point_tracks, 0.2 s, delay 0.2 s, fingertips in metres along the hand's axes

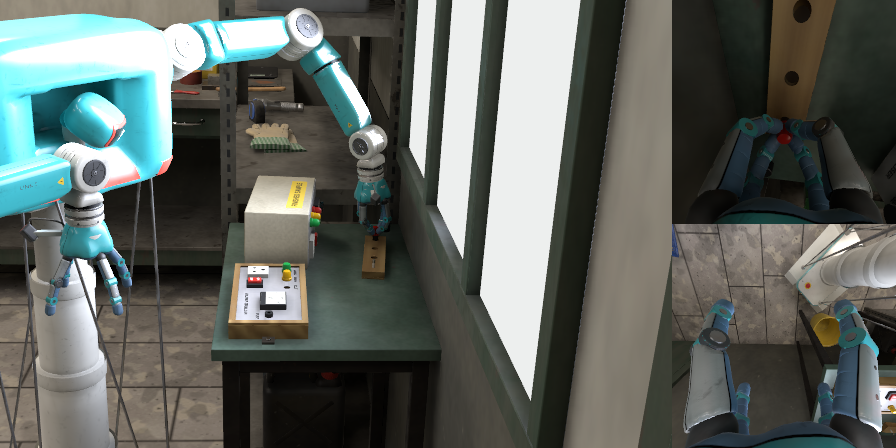R -397 113 1464, -3 93 36, 65 -25 72, 126, tips 0 -73 123, 72 0 123, 0 72 123, -72 0 123. L 93 12 2146, 9 93 36, -66 33 -67, 11, tips 0 12 122, 11 0 121, 0 -13 122, -14 0 122. Base. Camera 815, 3 -93 -35
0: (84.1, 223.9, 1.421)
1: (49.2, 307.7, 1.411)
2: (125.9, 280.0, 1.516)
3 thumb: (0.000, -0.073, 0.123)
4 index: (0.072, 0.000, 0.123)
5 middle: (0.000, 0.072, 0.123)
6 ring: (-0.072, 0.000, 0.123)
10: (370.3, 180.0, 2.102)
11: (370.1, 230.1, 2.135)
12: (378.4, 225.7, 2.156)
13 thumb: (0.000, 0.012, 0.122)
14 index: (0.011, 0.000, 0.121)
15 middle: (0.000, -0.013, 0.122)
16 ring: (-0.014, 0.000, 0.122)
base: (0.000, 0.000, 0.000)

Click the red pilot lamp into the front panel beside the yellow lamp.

0: (83.8, 223.8, 1.421)
1: (49.1, 307.6, 1.411)
2: (125.7, 279.9, 1.516)
10: (367.0, 171.0, 2.041)
11: (368.5, 222.0, 2.078)
12: (374.0, 219.1, 2.091)
13 thumb: (0.000, -0.007, 0.110)
14 index: (-0.014, 0.000, 0.104)
15 middle: (0.000, 0.015, 0.102)
16 ring: (0.014, 0.000, 0.102)
